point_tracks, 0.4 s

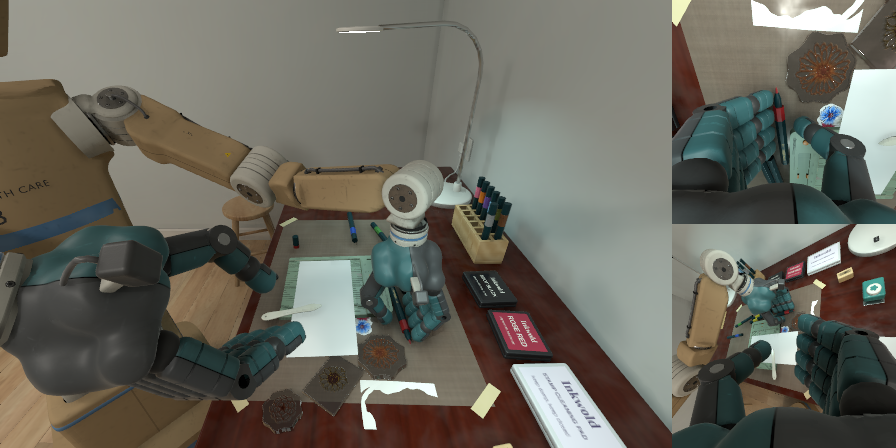R -85 91 317, 67 24 71, 11 91 -40, 36, tips 0 -33 180, 43 29 183, 14 29 183, -14 29 183, -43 29 183. L 125 174 584, 4 85 53, -100 4 2, 28, tips 0 28 180, 43 -25 184, 14 -25 184, -14 -25 184, -43 -25 184. Camera 485, -2 -85 -52
0: (122.2, 304.2, 0.232)
1: (254.7, 283.0, 0.328)
2: (254.6, 337.2, 0.306)
3: (0.000, -0.033, 0.180)
4: (0.043, 0.029, 0.183)
5: (0.014, 0.029, 0.183)
6: (-0.014, 0.029, 0.183)
7: (-0.043, 0.029, 0.183)
10: (404.1, 264.1, 0.521)
11: (386.9, 312.2, 0.585)
12: (411.4, 311.4, 0.584)
13: (0.000, 0.028, 0.180)
14: (0.043, -0.025, 0.184)
15: (0.014, -0.025, 0.184)
16: (-0.014, -0.025, 0.184)
17: (-0.043, -0.025, 0.184)

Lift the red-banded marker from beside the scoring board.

0: (122.4, 304.6, 0.232)
1: (254.8, 283.4, 0.328)
2: (254.7, 337.4, 0.306)
3: (0.000, -0.032, 0.180)
10: (404.8, 264.7, 0.524)
11: (388.5, 312.7, 0.587)
12: (410.9, 311.7, 0.587)
13: (0.000, 0.025, 0.180)
14: (0.043, -0.022, 0.184)
15: (0.014, -0.022, 0.184)
16: (-0.014, -0.022, 0.184)
17: (-0.043, -0.022, 0.184)
